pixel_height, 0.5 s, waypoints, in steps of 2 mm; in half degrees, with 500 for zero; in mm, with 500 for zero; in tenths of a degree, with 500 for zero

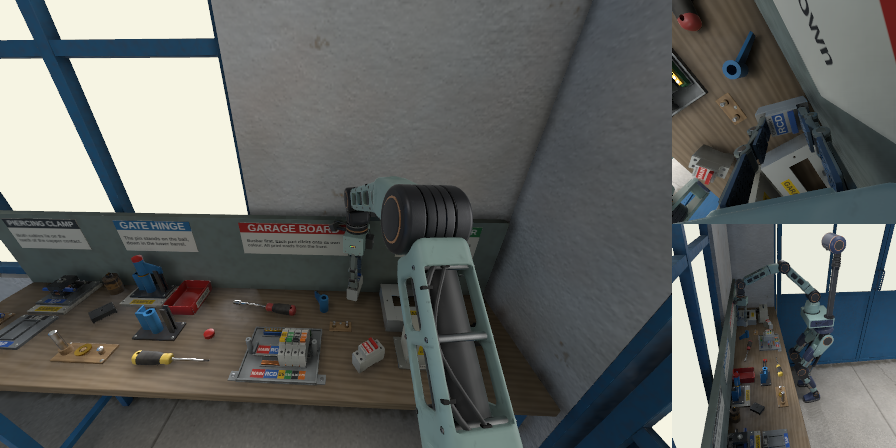R 65 525 626, 2 100 4, 31 -4 95, 44. Base. Camera 1505, 0 47 89, 100 0 0

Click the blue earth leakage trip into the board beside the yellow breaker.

R344258537500575503489 B500500500
